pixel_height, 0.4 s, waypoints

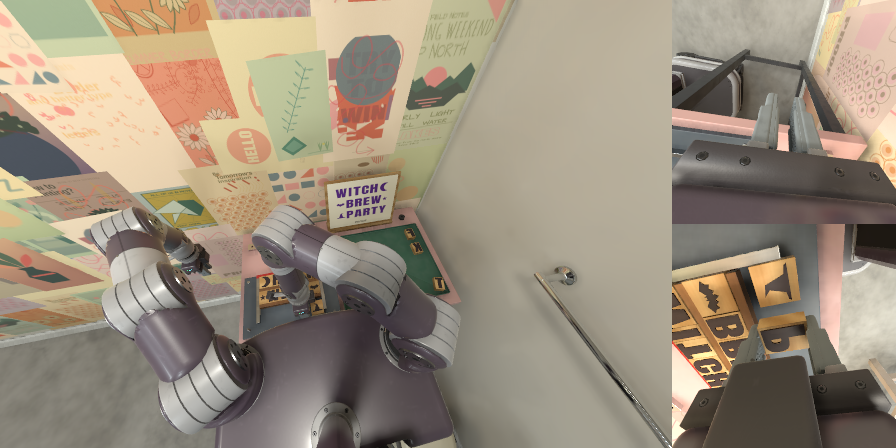R -113 829 225, 0 100 0, 20 0 -98, 49. L -502 816 361, 0 100 0, -21 0 98, 17. Base. Head -12 54. Camera 900, 0 81 58, 100 0 0

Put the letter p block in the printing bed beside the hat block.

R303307056500500500490 L206269084500501501500 B500500500 E502500
